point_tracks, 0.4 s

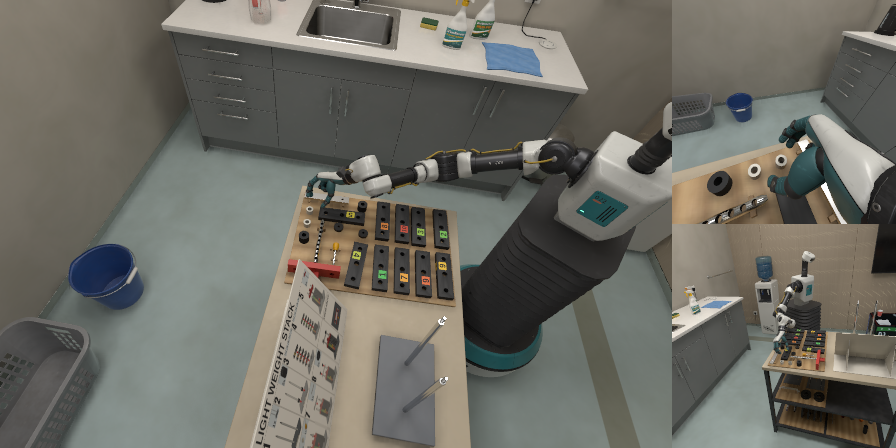R -67 -87 1237, -44 79 44, -70 -60 39, 52, tips 15 14 124, 24 81 125, 6 80 125, -10 40 66, -22 39 60. Base. Camera 1048, 7 -59 -80
0: (330.6, 168.9, 1.184)
1: (322.9, 204.1, 1.223)
2: (309.1, 192.3, 1.251)
3: (0.015, 0.014, 0.124)
4: (0.024, 0.081, 0.125)
5: (0.006, 0.080, 0.125)
6: (-0.010, 0.040, 0.066)
7: (-0.022, 0.039, 0.060)
base: (0.000, 0.000, 0.000)

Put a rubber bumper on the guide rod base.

0: (330.7, 168.7, 1.184)
1: (322.9, 203.8, 1.223)
2: (309.1, 192.1, 1.251)
3: (0.015, 0.014, 0.125)
4: (0.024, 0.081, 0.126)
6: (-0.010, 0.041, 0.066)
7: (-0.021, 0.039, 0.060)
base: (0.067, 0.046, -0.027)
